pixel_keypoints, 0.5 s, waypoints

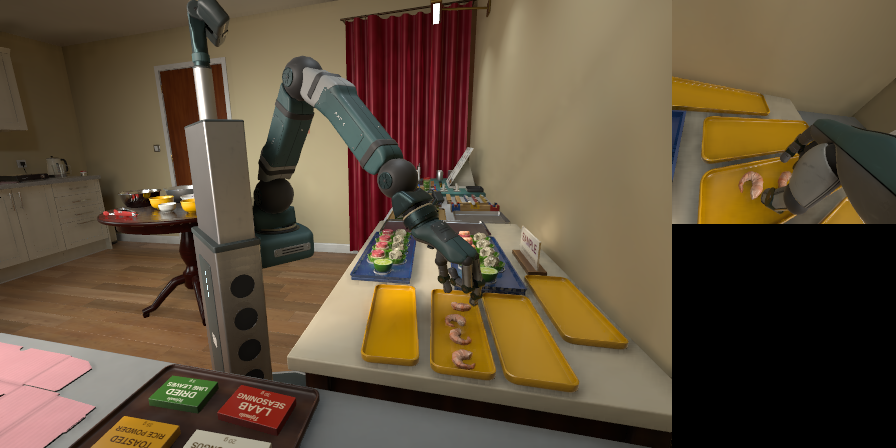R 224 123 597, 21 93 31, 46 19 -87, 27, tips 15 18 124, 15 76 126, 6 44 74. Base. Camera 314, -4 -97 -23

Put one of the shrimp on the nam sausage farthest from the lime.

R604516537615591533630604538t500500500i500500500m500500499 B500500500
